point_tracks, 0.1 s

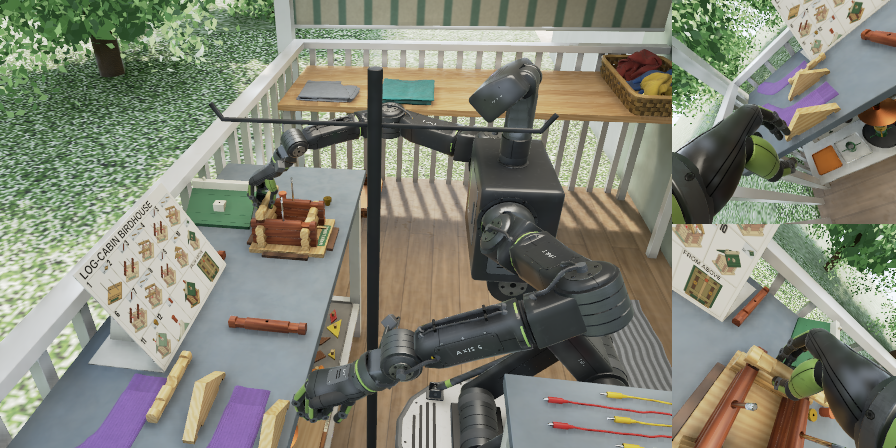R -215 -59 1652, 4 86 51, -99 -5 16, 19, tips 15 30 124, 24 63 125, 7 63 125, -10 43 56, -22 42 51. L -22 341 989, -13 83 54, 98 19 -5, 37, tips 15 -21 124, 24 -73 125, 6 -73 125, -10 -40 66, -22 -39 59. Base. Camera 942, -3 -85 -53
0: (259.2, 167.1, 1.590)
1: (269.6, 203.7, 1.649)
2: (257.3, 203.1, 1.655)
3: (0.015, 0.030, 0.124)
4: (0.024, 0.063, 0.125)
5: (0.007, 0.063, 0.125)
6: (-0.010, 0.043, 0.056)
7: (-0.022, 0.042, 0.051)
10: (331.1, 366.4, 0.925)
11: (338.0, 415.7, 0.988)
12: (307.3, 409.2, 0.991)
13: (0.015, -0.021, 0.124)
14: (0.024, -0.073, 0.125)
15: (0.006, -0.073, 0.125)
16: (-0.010, -0.040, 0.066)
17: (-0.022, -0.039, 0.059)
base: (0.000, 0.000, 0.000)

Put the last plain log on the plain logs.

0: (258.9, 167.7, 1.589)
1: (266.5, 204.5, 1.648)
2: (259.0, 204.0, 1.652)
3: (0.017, 0.052, 0.117)
4: (0.023, 0.053, 0.121)
5: (0.006, 0.052, 0.120)
10: (331.1, 366.2, 0.925)
11: (337.9, 415.6, 0.988)
12: (307.2, 409.1, 0.991)
16: (-0.010, -0.040, 0.065)
